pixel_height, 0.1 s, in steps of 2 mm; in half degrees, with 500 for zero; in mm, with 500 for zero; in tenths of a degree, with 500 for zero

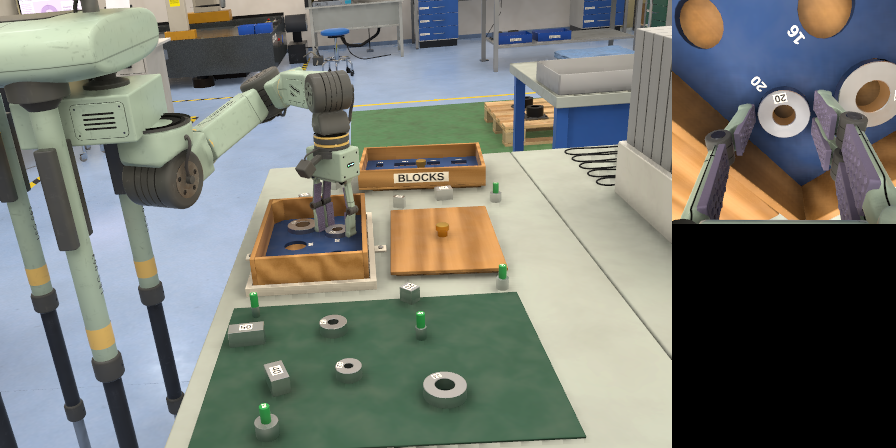R -35 468 1148, -2 100 -1, -75 -1 67, 52. Base. Camera 1357, -3 38 93, 100 8 0

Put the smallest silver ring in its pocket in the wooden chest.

R335210459500500500496 B500500500
